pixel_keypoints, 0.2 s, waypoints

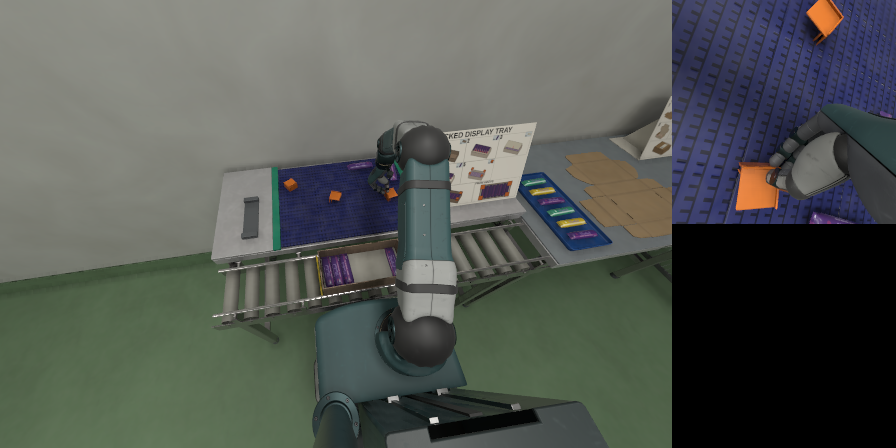R 210 -144 965, 58 53 62, -76 9 64, 0, tips 15 37 124, 21 55 125, 5 51 124. Base. Head -7 56. Camera 1610, 0 -56 -83

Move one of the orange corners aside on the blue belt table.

R534421500548448503546449497i500500500m499499499 B500500500
